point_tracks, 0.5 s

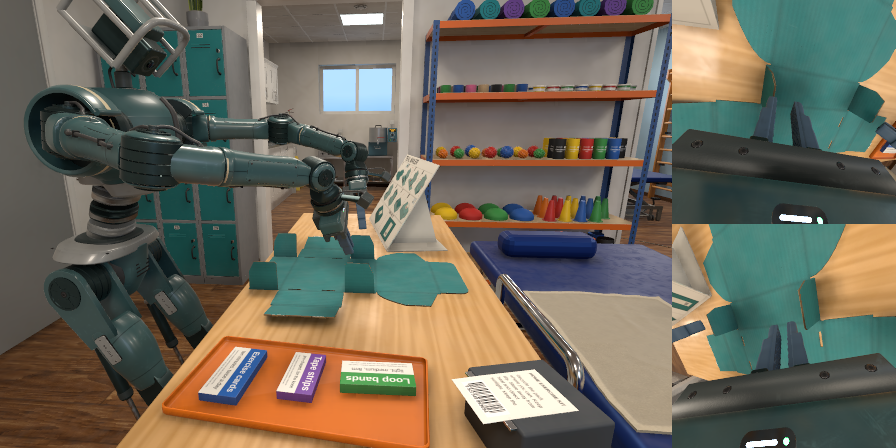R 28 52 907, 33 73 60, -7 66 -75, 10. L 75 3 1113, 11 99 -5, -11 -4 -99, 20. Base. Camera 386, -1 -97 -25
0: (329.9, 206.3, 0.835)
1: (347.5, 240.9, 0.919)
2: (346.9, 250.0, 0.896)
10: (356.8, 182.2, 1.119)
11: (361.2, 223.7, 1.093)
12: (361.7, 224.3, 1.132)
base: (0.000, 0.000, 0.000)

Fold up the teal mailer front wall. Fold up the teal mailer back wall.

0: (282.1, 206.6, 0.855)
1: (310.0, 241.9, 0.927)
2: (308.0, 252.2, 0.893)
10: (365.9, 183.2, 1.097)
11: (367.0, 227.4, 1.093)
12: (367.7, 222.9, 1.151)
